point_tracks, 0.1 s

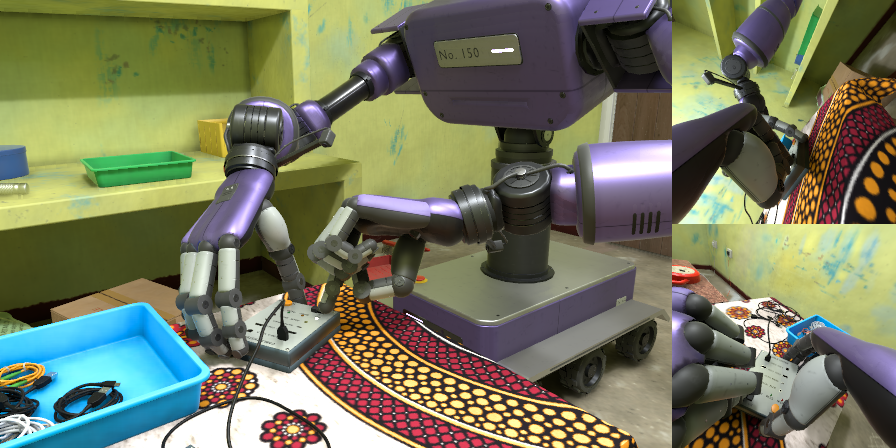R -106 147 829, 29 95 10, -49 24 -84, 144, tips 25 -2 218, 37 169 219, 7 169 219, -22 165 213, -49 167 187. L -11 122 835, -60 80 -8, 78 56 -30, 0, tips 37 -77 141, 30 -82 217, 10 -76 130, -17 -71 116, -39 -68 105. Camera 393, -2 -96 -26
0: (243.9, 244.1, 0.816)
1: (296.4, 297.7, 0.897)
2: (233.3, 338.9, 0.760)
3: (0.025, -0.002, 0.218)
4: (0.037, 0.169, 0.219)
5: (0.007, 0.169, 0.219)
6: (-0.022, 0.165, 0.213)
7: (-0.049, 0.167, 0.187)
10: (373.1, 239.5, 0.845)
11: (332.8, 303.9, 0.832)
12: (323.0, 296.3, 0.838)
13: (0.037, -0.077, 0.141)
14: (0.030, -0.082, 0.217)
15: (0.010, -0.076, 0.130)
16: (-0.017, -0.071, 0.116)
17: (-0.039, -0.068, 0.105)

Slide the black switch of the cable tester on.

0: (244.3, 244.0, 0.816)
1: (294.6, 299.3, 0.891)
2: (236.8, 336.7, 0.765)
3: (0.026, 0.003, 0.219)
4: (0.037, 0.166, 0.220)
5: (0.007, 0.167, 0.219)
7: (-0.048, 0.167, 0.188)
10: (373.4, 238.8, 0.845)
11: (333.0, 303.1, 0.832)
12: (323.3, 295.5, 0.838)
14: (0.029, -0.088, 0.219)
